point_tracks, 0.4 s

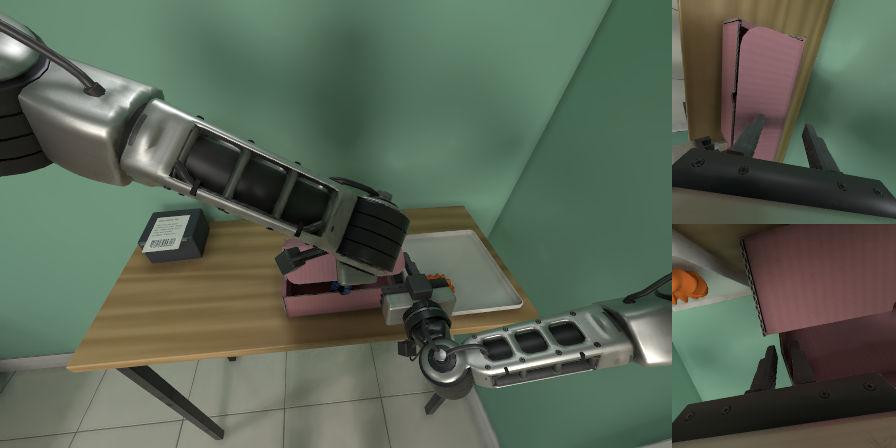R 121 72 539, -13 -59 80, -99 11 -8, 20. L 15 31 464, -8 9 99, -8 -99 9, 54. Base. Camera 528, 0 -74 -68
0: (420.5, 311.9, 0.443)
1: (407.1, 258.5, 0.540)
2: (387.2, 261.0, 0.537)
10: (354.3, 238.4, 0.345)
11: (341.9, 219.5, 0.467)
12: (345.7, 263.3, 0.461)
base: (0.000, 0.000, 0.000)

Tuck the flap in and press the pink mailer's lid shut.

0: (430.9, 323.2, 0.425)
1: (415.1, 265.8, 0.522)
2: (394.6, 268.5, 0.519)
10: (354.3, 238.6, 0.345)
11: (341.9, 219.6, 0.468)
12: (345.7, 263.6, 0.461)
